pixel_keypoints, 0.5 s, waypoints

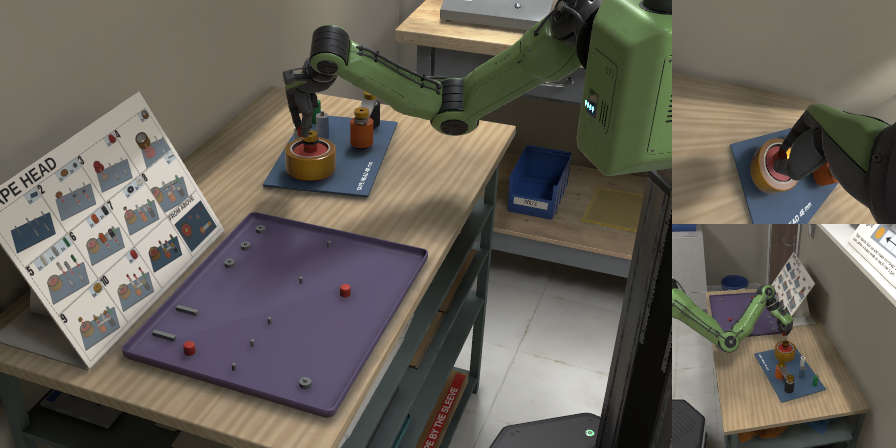R -67 -191 1769, 2 84 54, -45 -47 76, 5, tips 15 33 124, 15 61 126, 6 45 62, -11 43 55. Base. Camera 918, -2 -84 -54

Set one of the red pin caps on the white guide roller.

R460244549463328548462322546t501510497i502489496m500500501r500500500 B500500500
